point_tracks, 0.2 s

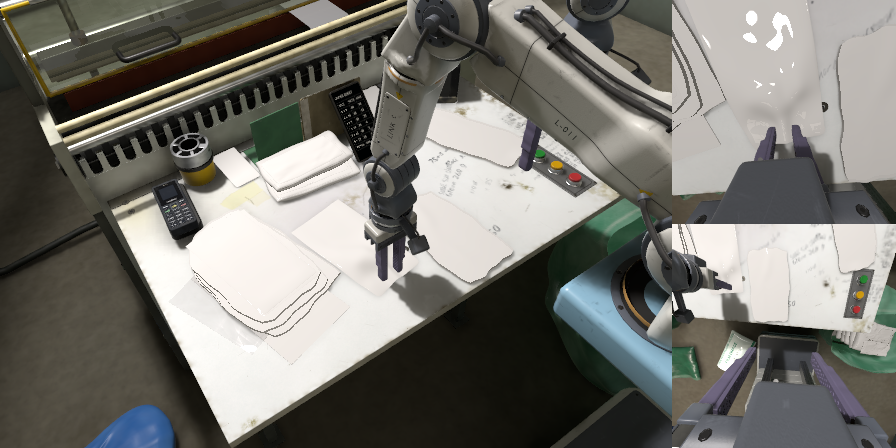R 313 -110 791, 6 67 74, 84 -44 32, 80. L 98 82 974, 7 67 74, 84 -44 32, 22. Camera 798, -6 -67 -74
0: (568.6, 77.6, 0.702)
1: (522.9, 161.9, 0.775)
2: (571.2, 135.1, 0.807)
10: (389.7, 224.3, 0.885)
11: (398.6, 262.9, 0.981)
12: (379.8, 273.9, 0.967)

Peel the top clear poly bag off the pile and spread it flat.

0: (568.7, 77.5, 0.702)
1: (523.0, 161.9, 0.775)
2: (571.3, 135.1, 0.807)
10: (389.6, 227.6, 0.891)
11: (398.4, 265.6, 0.987)
12: (379.8, 276.6, 0.973)
